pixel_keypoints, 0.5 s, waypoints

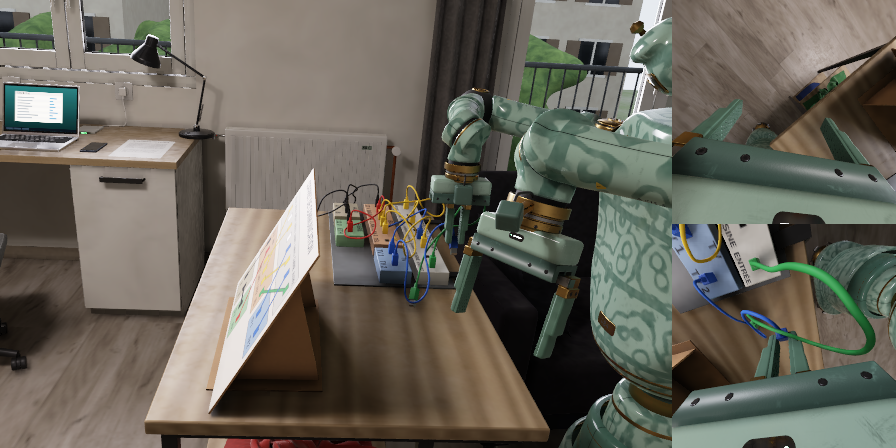R 239 26 1178, -5 96 28, 100 5 -1, 14. L 193 117 688, -25 95 19, -62 -31 73, 110. Base. Camera 582, 6 -93 -36

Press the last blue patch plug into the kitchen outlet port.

R603420528597495552605499545 L693502500 B500500500
